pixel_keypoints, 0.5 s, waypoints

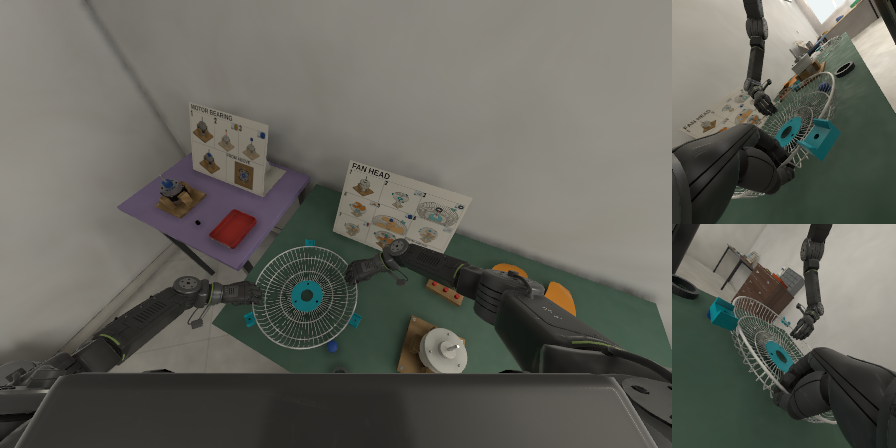R 61 202 769, -31 61 73, -93 -3 -36, 0, tips 13 38 103, 17 47 105, 4 47 105, -10 46 102, -23 49 92. L -264 255 732, 30 51 81, -93 33 14, 0, tips 13 -39 103, 19 -48 105, 3 -49 104, -10 -50 102, -24 -49 92. Base. Head 0 54. Camera 789, 0 -58 -81

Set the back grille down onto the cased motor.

R542542391528571408520571401t505530481i499481490m500491495r501495498l501496499 L387584381413603398418600397t505471481i497521490m501509496r500504499l502504499 B500500500 E501500
